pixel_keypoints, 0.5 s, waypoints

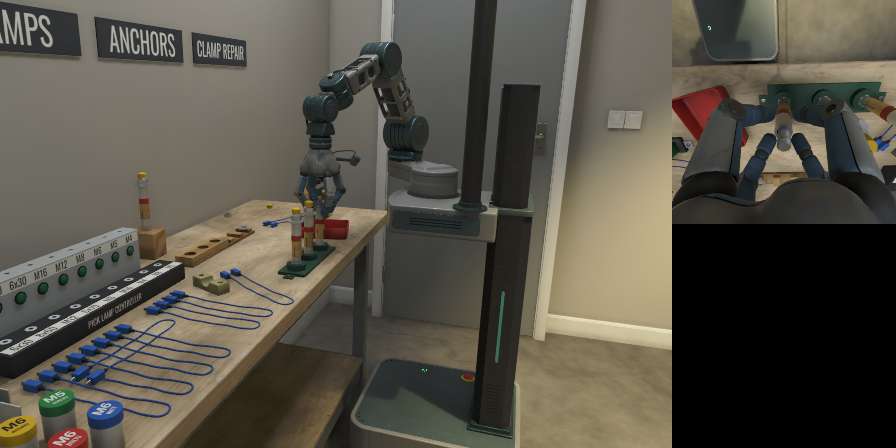R -43 -44 1445, -2 97 26, -90 10 -42, 38, tips 0 -29 157, 29 0 158, 0 28 157, -29 0 157. Base. Camera 452, 1 -97 -26

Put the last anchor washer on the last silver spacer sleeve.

R482389495493454497470457494t500498500i503500500m500503500r497500500 B500500500
